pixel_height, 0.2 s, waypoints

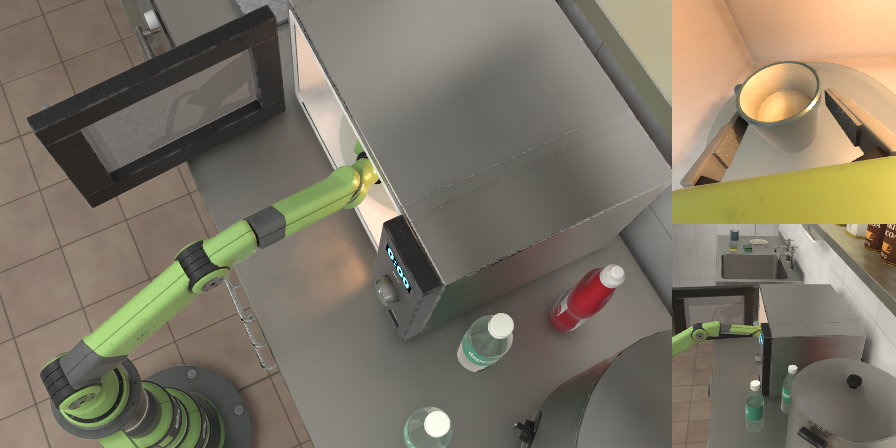R 172 1248 666, 60 40 69, 75 0 -66, 104. Camera 1374, 1 93 36, 100 -1 0

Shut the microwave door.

R408135141500500500500
